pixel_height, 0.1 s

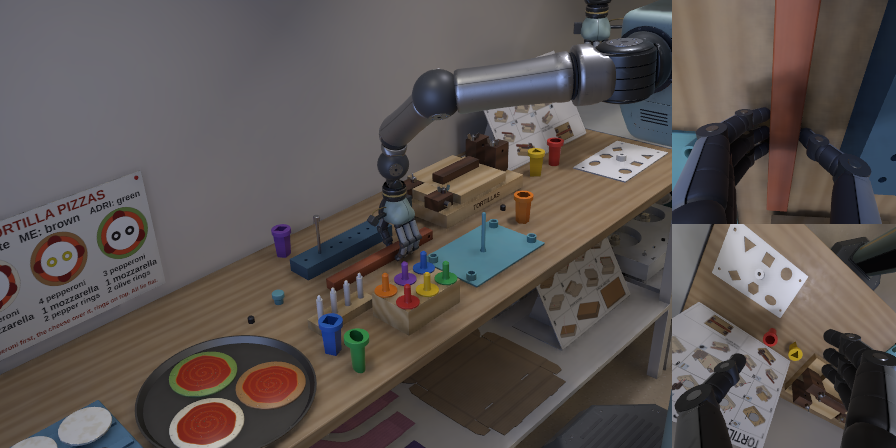R 684 628 2021, 0 100 0, -14 0 -99, 90, tips 0 -54 145, 23 53 146, 0 53 146, -23 53 147. L 86 930 1595, 1 100 -1, -66 1 75, 31, tips 0 25 145, 23 -24 146, 0 -23 147, -23 -24 146. Base. Camera 949, -4 47 88, 100 8 0

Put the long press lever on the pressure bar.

R591067321500500500500t500500500i500501500m500500500r500500500 L396247018500500500481t500495500i500505500m500505500r500505500 B500500500
